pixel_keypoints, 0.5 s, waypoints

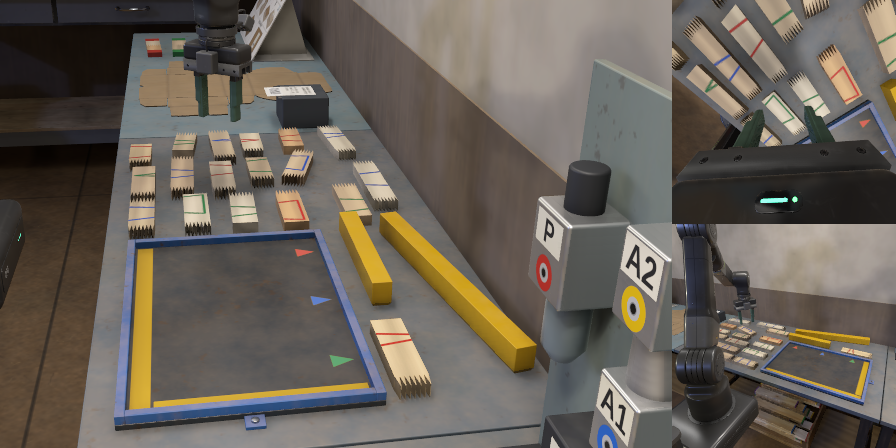R -206 -199 1520, -2 92 40, 92 18 -36, 54. Base. Camera 619, 2 -91 -41

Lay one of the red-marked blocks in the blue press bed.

R403241628386328616422330633 B500500500
